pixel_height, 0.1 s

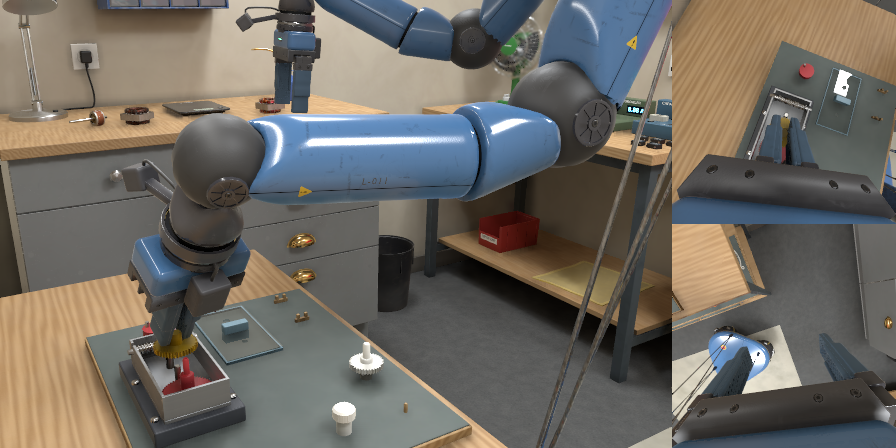R -83 160 1188, -8 100 0, -36 -3 93, 94. L -168 304 595, -34 85 41, 77 0 64, 12. Base. Camera 400, 0 31 95, 100 1 0

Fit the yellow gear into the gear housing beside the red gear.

L171326093500500500488 B500500500
